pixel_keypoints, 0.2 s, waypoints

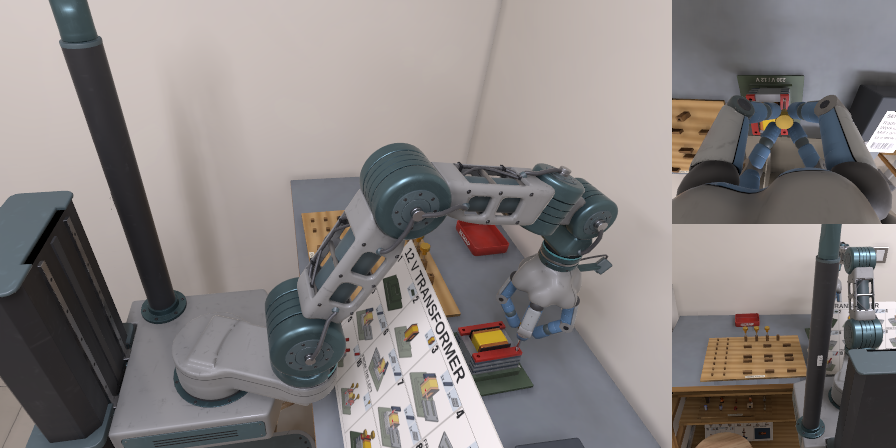R 349 185 802, -4 80 60, -56 48 -68, 20, tips 0 -19 157, 20 0 157, 0 20 157, -20 0 157. Base. Camera 764, 2 -80 -60

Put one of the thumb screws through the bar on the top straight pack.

R709582505689646498685659511t500504498i493500497m499492497r507500497 B499500500
